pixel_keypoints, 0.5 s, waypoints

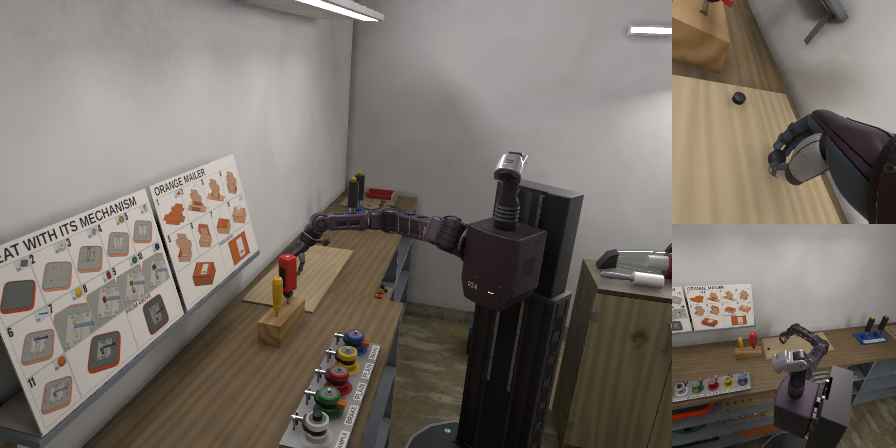R -147 174 1845, -4 95 32, -91 10 -41, 15, tips 12 24 104, 20 52 106, 5 53 105, -8 34 51, -18 33 46. Base. Camera 817, 4 -95 -32

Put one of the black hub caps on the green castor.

R481534446482584445477585448t502514496i498493497m500495498r500501497l500501497 B500500500
